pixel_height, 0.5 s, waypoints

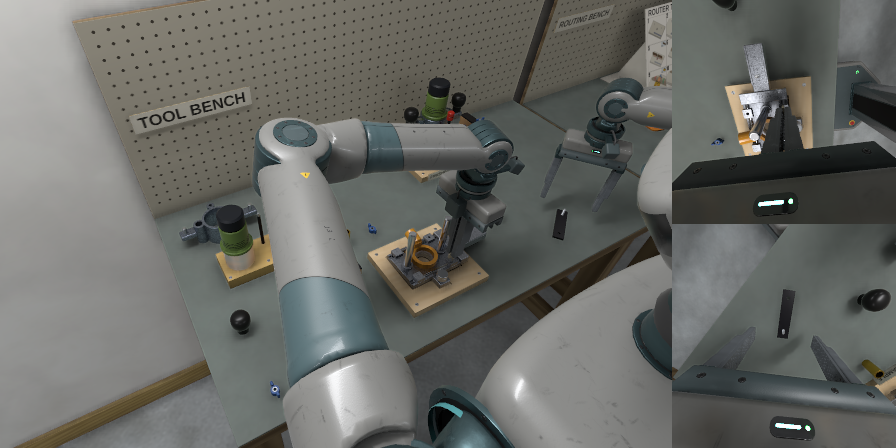R 562 699 774, 0 100 0, -90 1 43, 104. L 251 686 602, 0 100 0, 51 0 -86, 4. Base. Camera 761, 0 71 70, 100 0 0

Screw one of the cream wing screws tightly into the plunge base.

R569197062 L455247079499477501518 B500500500
